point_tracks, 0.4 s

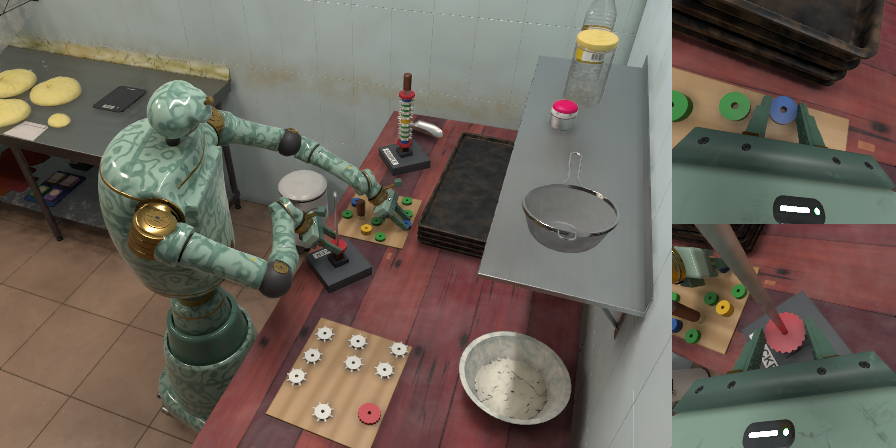R -1 59 1759, 73 44 51, 12 66 -74, 54. L 238 -5 1947, 70 64 31, -28 64 -71, 35. Base. Camera 2120, -4 -75 -66
0: (305.2, 224.8, 1.698)
1: (333.3, 233.9, 1.787)
2: (336.2, 250.4, 1.732)
10: (380.7, 198.7, 1.910)
11: (403.0, 226.9, 1.928)
12: (406.0, 216.6, 1.967)
base: (0.000, 0.000, 0.000)

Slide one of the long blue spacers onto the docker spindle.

0: (305.1, 225.6, 1.699)
1: (333.2, 235.0, 1.787)
2: (336.0, 250.6, 1.734)
10: (380.7, 198.8, 1.910)
11: (403.1, 226.5, 1.929)
12: (405.9, 217.0, 1.965)
